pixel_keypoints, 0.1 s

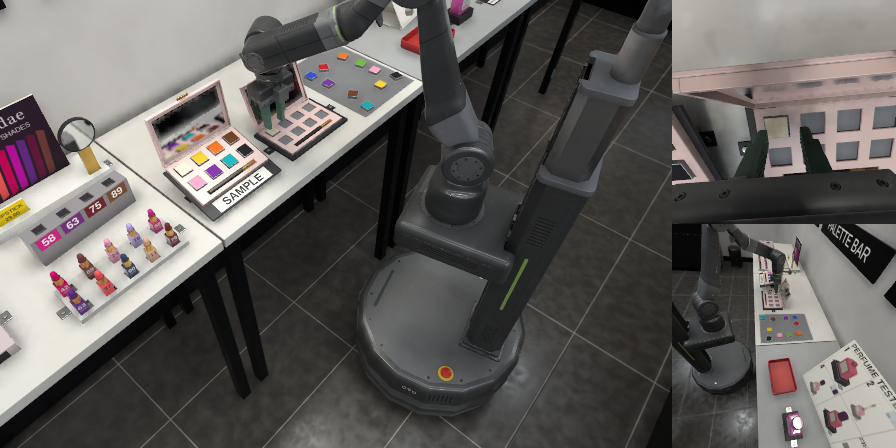R -157 -265 1264, -1 64 77, 65 -58 49, 35. Camera 1708, 1 -64 -77

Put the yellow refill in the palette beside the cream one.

R447265502442335500458318503
